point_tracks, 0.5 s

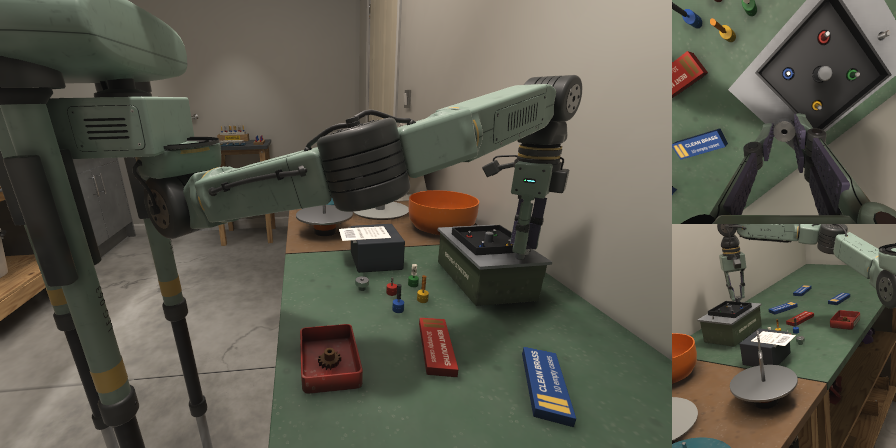R 345 30 629, 2 94 35, 62 -28 73, 25. Base. Camera 382, -2 -94 -35
0: (533.7, 175.4, 0.588)
1: (518.9, 243.4, 0.613)
2: (524.4, 235.7, 0.646)
base: (0.000, 0.000, 0.000)

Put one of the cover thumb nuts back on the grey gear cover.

0: (534.1, 176.0, 0.588)
1: (516.2, 239.6, 0.632)
2: (528.1, 240.3, 0.628)
